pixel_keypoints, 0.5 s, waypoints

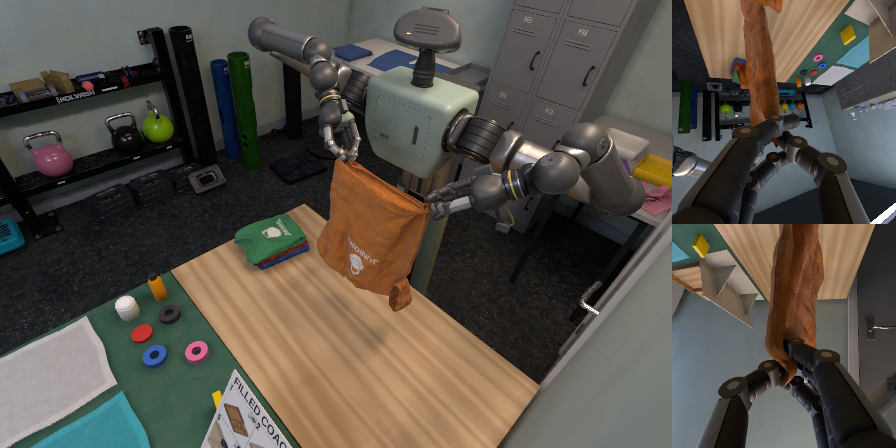R 26 -171 973, 25 95 -19, 86 -13 50, 0, tips 0 -3 143, 23 -5 143, 0 12 150, -23 -6 143. L 217 -38 827, -80 23 55, -44 39 -81, 0, tips 0 1 143, 23 8 143, 0 -15 151, -23 8 143. Base. Camera 1824, 3 -75 -66

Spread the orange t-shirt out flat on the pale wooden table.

R499334503508395503514396503t500510495i500499499m500482492r500500500 L657446502600471502602466502t500492495i500500500m500519492r500500500 B382500501
